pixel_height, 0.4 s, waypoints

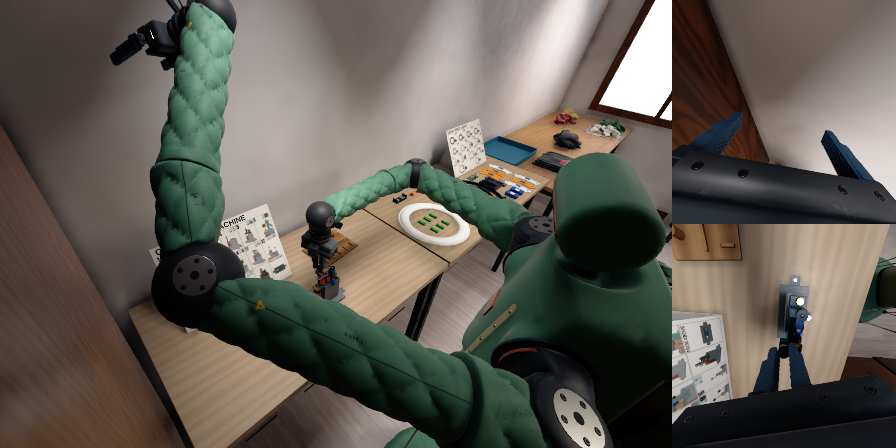R -12 766 776, 0 100 0, 87 0 -50, 14. L -406 162 763, -85 46 24, 38 24 89, 110. Base. Camera 950, 4 60 80, 100 -6 0

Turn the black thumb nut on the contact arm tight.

R318265184501600500497 L143061788 B500500500
